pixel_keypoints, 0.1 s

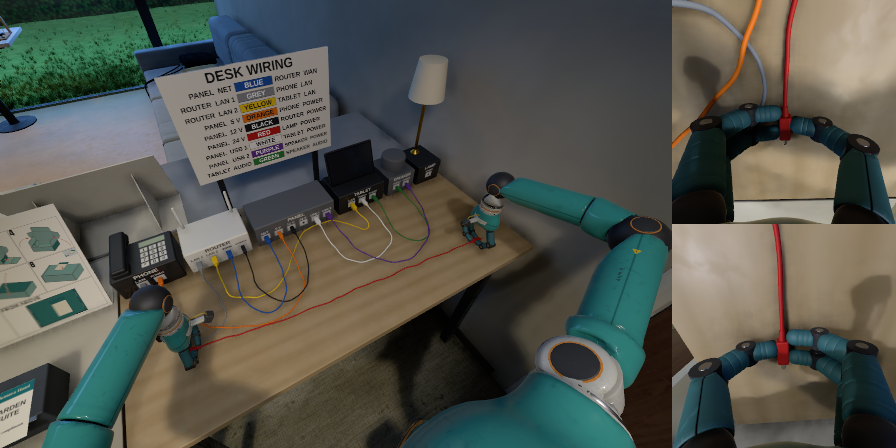R 452 58 979, 2 70 72, -39 -65 65, 8, tips 0 -14 129, 12 11 131, -12 11 130. L -353 315 748, 2 69 72, 39 66 -64, 9, tips 0 15 130, 12 -11 131, -12 -11 131. Base. Camera 754, -1 -69 -72

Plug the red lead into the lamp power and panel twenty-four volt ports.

R649483493639525497635520491t500514491i500490493m500489493 L339653492358690497357679490t500485490i500513492m500513493
